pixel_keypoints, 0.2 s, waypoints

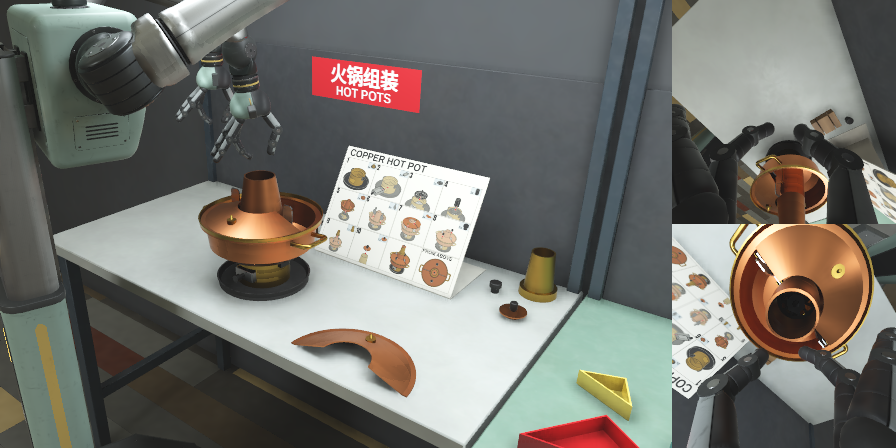R -181 -173 1443, 13 89 44, -96 23 -19, 34, tips 0 -27 145, 23 101 131, 0 25 146, -23 102 129. L -336 -298 1725, 0 92 40, 96 -12 26, 21, tips 0 20 145, 23 -102 129, 0 -19 146, -23 -103 129. Base. Camera 748, 1 -92 -40

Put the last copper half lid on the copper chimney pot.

R413315499435386500411394499t500500500i500502498m500501500r500499501 L378277499389340500371342498t500500500i500500500m500500499r500500500 B523537452
